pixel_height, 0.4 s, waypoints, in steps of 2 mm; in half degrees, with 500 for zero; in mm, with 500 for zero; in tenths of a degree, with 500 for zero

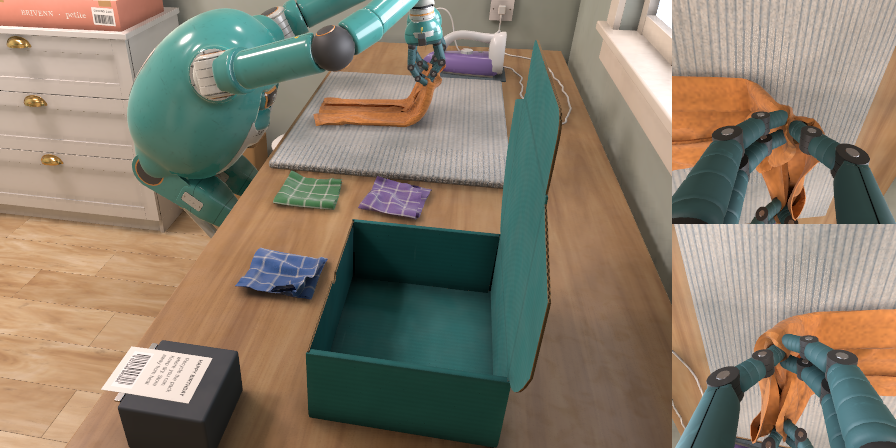R 228 471 1462, 15 99 -1, -98 15 11, 0, tips 0 -7 146, 12 5 146, -12 3 146. L 246 472 1595, 15 99 -2, 98 -15 -12, 0, tips 0 13 145, 12 -4 146, -12 -2 147. Base. Camera 1382, 0 53 85, 100 0 0

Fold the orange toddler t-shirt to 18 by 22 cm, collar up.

R412070464500500494500t500531479i500476486m500477486 L412055464500500493500t500468481i500522486m500526484 B500500500
